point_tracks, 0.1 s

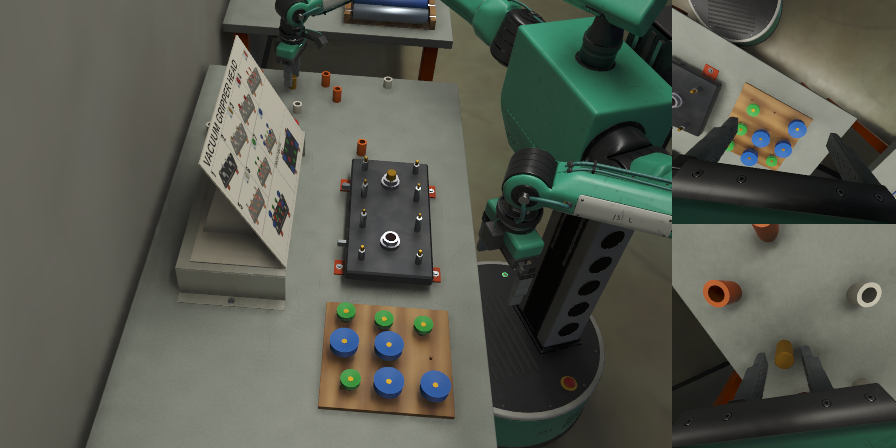R -122 -407 1944, -5 69 72, -33 67 -66, 42. L 273 78 1176, -5 69 72, 28 70 -65, 110. Base. Camera 1151, 5 -69 -72
0: (291.1, 38.0, 1.857)
1: (295.0, 70.2, 1.964)
2: (286.7, 82.1, 1.923)
10: (514.8, 219.7, 1.089)
11: (515.5, 299.5, 1.133)
12: (481.7, 241.5, 1.218)
base: (0.000, 0.000, 0.000)

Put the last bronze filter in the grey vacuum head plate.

0: (291.2, 37.7, 1.856)
1: (295.1, 70.0, 1.963)
2: (286.7, 81.8, 1.922)
10: (515.0, 219.4, 1.088)
11: (515.6, 299.3, 1.132)
12: (481.7, 241.2, 1.217)
base: (0.000, 0.000, 0.001)
